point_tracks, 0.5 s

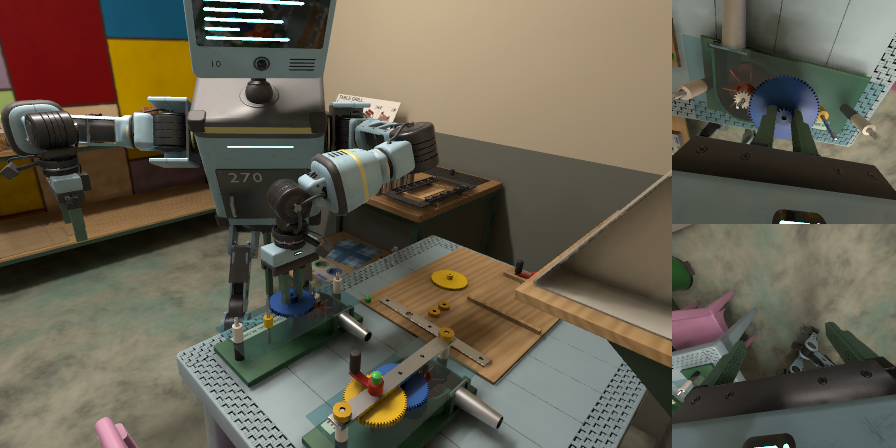R -568 5 900, -2 92 39, -65 -31 69, 110. L -92 147 861, -2 92 40, -74 25 -62, 21. Base. Camera 1308, 2 -92 -40
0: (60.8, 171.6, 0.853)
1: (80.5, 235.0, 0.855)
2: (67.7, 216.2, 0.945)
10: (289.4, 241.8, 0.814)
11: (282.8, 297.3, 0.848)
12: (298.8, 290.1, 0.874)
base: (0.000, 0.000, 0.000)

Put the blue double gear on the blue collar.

0: (60.8, 171.7, 0.853)
1: (80.5, 235.0, 0.855)
2: (67.7, 216.2, 0.945)
10: (289.6, 249.1, 0.820)
11: (285.0, 303.1, 0.857)
12: (297.1, 297.5, 0.877)
